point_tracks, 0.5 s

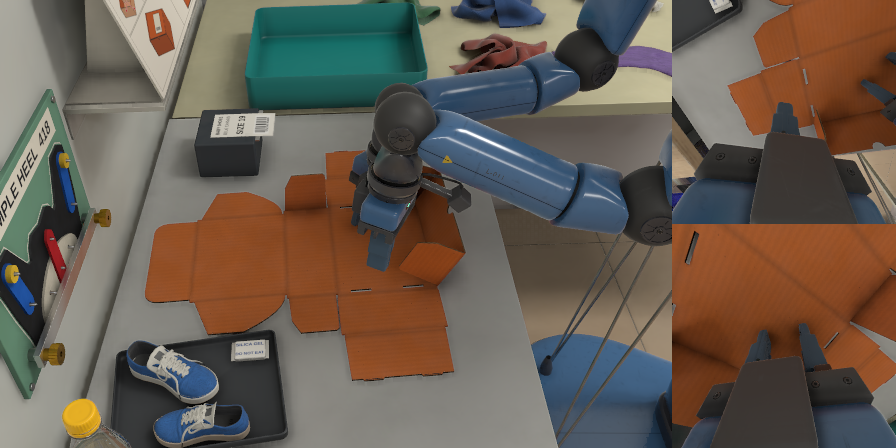R 59 1 1232, -16 77 62, -75 -50 43, 43. L 60 49 1035, -10 76 64, 39 -56 73, 0. Base. Camera 826, -3 -76 -65
0: (385.0, 164.7, 1.158)
1: (385.0, 233.1, 1.218)
2: (356.0, 214.2, 1.245)
10: (390.8, 190.2, 0.959)
11: (380.2, 253.9, 1.042)
12: (375.2, 262.3, 1.028)
base: (0.000, 0.000, 0.000)

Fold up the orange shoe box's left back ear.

0: (386.5, 172.5, 1.169)
1: (386.0, 239.3, 1.232)
2: (357.3, 220.0, 1.258)
10: (330.4, 242.2, 0.960)
11: (332.2, 300.7, 1.045)
12: (331.3, 311.2, 1.030)
